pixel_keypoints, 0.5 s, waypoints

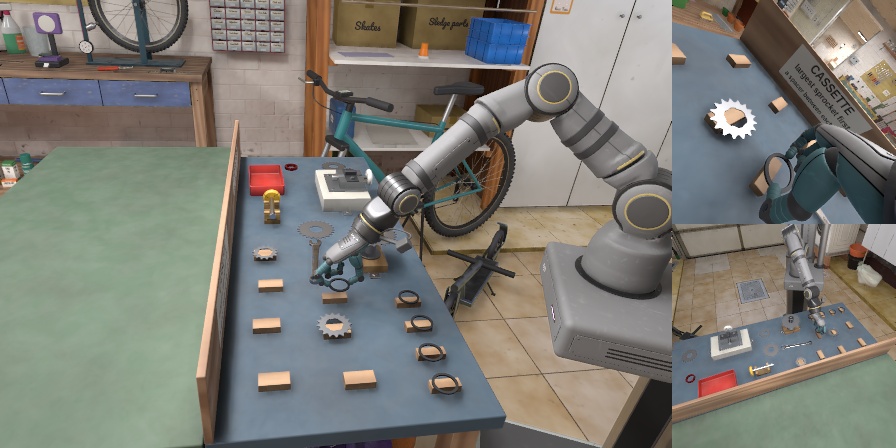R 6 122 896, -5 87 49, -97 7 -23, 22, tips 13 15 91, 13 63 92, 6 37 55. Base. Camera 1377, 6 -87 -48

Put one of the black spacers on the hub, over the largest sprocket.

R530430551531509546519510550t500510497i501491497m500501498
